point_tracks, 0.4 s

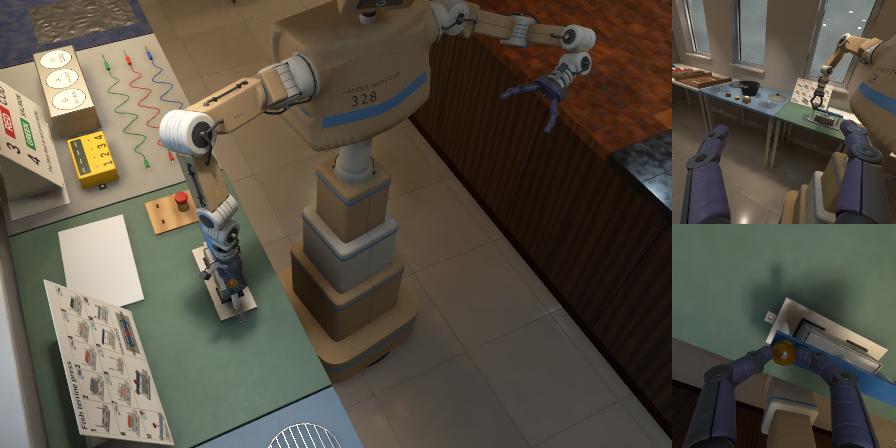R -279 159 1638, -3 62 78, -76 -52 39, 22, tips 0 -19 145, 0 19 146. L 514 -303 1643, -69 63 -35, -72 -65 25, 126, tips 0 75 146, 0 -74 147. Base. Camera 1528, 3 -62 -78
0: (225.9, 256.2, 1.544)
1: (236.4, 286.5, 1.629)
2: (225.6, 277.8, 1.646)
3: (0.000, -0.019, 0.145)
4: (0.000, 0.019, 0.146)
10: (550.9, 86.0, 1.685)
11: (504.4, 94.3, 1.661)
12: (547.5, 127.1, 1.625)
13: (0.000, 0.075, 0.146)
14: (0.000, -0.074, 0.147)
base: (0.000, 0.000, 0.000)

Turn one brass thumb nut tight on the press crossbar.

0: (225.4, 256.0, 1.544)
1: (229.6, 286.2, 1.629)
2: (231.7, 277.8, 1.646)
3: (0.000, 0.007, 0.131)
4: (0.000, -0.019, 0.125)
10: (551.0, 86.1, 1.685)
11: (504.4, 94.4, 1.661)
12: (547.6, 127.2, 1.625)
